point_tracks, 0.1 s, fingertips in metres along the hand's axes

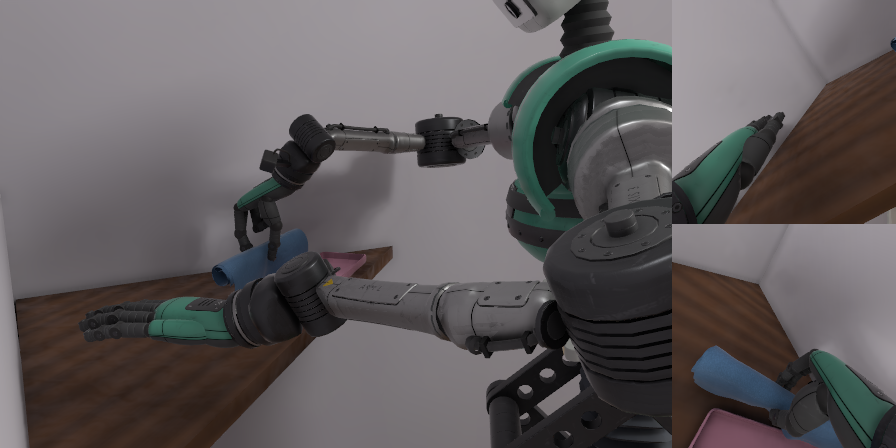R -134 47 1154, 2 98 21, -89 -8 46, 23, tips 14 21 125, 24 58 126, 7 60 126, -10 43 56, -22 42 51. L -186 170 744, -42 83 37, 84 51 -19, 30, tips 55 -104 75, 27 -143 97, 5 -153 102, -18 -145 97, -40 -123 85. Base. Camera 1234, -2 -98 -21
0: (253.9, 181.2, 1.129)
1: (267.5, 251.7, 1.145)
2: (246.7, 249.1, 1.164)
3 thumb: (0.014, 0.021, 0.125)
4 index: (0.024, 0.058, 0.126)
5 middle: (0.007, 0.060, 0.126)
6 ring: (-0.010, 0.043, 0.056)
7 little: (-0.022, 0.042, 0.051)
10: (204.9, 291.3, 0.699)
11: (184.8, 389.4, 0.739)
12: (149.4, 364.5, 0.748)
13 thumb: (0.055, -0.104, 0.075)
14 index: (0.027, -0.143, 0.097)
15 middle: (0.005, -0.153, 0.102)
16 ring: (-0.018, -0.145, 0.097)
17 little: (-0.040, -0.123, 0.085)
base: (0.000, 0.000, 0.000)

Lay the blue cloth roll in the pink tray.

0: (280.1, 178.4, 1.169)
1: (290.1, 245.9, 1.189)
2: (276.0, 244.6, 1.200)
3 thumb: (0.017, 0.046, 0.118)
4 index: (0.022, 0.046, 0.122)
5 middle: (0.006, 0.048, 0.121)
7 little: (-0.021, 0.041, 0.052)
10: (205.0, 291.3, 0.699)
11: (185.0, 389.6, 0.739)
12: (149.4, 364.5, 0.748)
14 index: (0.027, -0.143, 0.098)
16 ring: (-0.018, -0.145, 0.096)
